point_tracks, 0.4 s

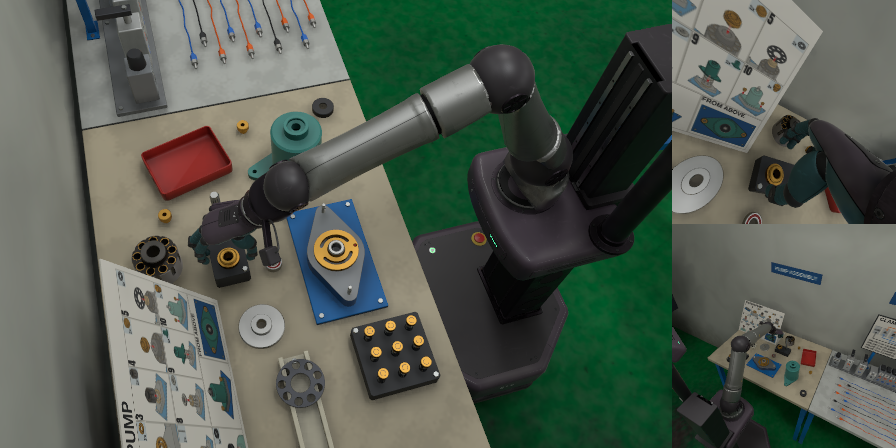R -193 55 1155, -4 48 87, -100 0 -5, 64, tips 15 8 124, 24 86 126, 6 86 125, -10 40 66, -22 39 60. Base. Camera 2022, 4 -49 -87
0: (218.9, 221.4, 1.050)
1: (250.3, 253.9, 1.157)
2: (203.0, 254.1, 1.153)
3: (0.015, 0.008, 0.124)
4: (0.024, 0.086, 0.126)
5: (0.006, 0.086, 0.125)
6: (-0.010, 0.040, 0.066)
7: (-0.022, 0.039, 0.060)
base: (0.000, 0.000, 0.000)

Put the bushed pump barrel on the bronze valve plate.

0: (151.9, 212.7, 1.061)
1: (189.1, 245.3, 1.169)
2: (141.8, 246.6, 1.163)
3: (0.015, 0.007, 0.124)
7: (-0.021, 0.039, 0.060)
